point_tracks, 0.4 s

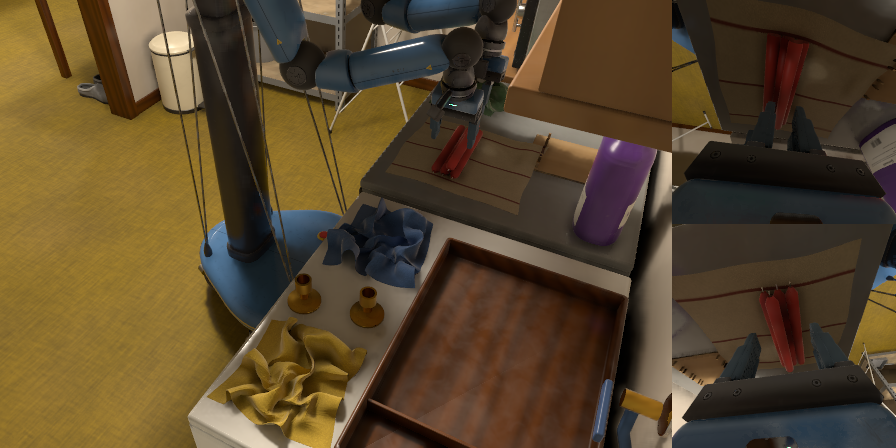R 255 -192 1215, 9 60 79, -89 -31 34, 70. L 308 -260 1261, -12 87 48, 89 31 -34, 26. Base. Camera 1610, 0 -74 -67
0: (456.9, 91.3, 1.120)
1: (472.5, 140.3, 1.200)
2: (432.8, 129.6, 1.231)
10: (484.6, 53.8, 1.204)
11: (481.4, 110.2, 1.253)
12: (461.6, 105.3, 1.269)
base: (0.000, 0.000, 0.000)

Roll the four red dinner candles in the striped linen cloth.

0: (452.4, 91.2, 1.120)
1: (467.0, 140.7, 1.199)
2: (429.1, 130.5, 1.229)
10: (481.7, 52.8, 1.211)
11: (481.1, 109.3, 1.261)
12: (457.1, 103.3, 1.280)
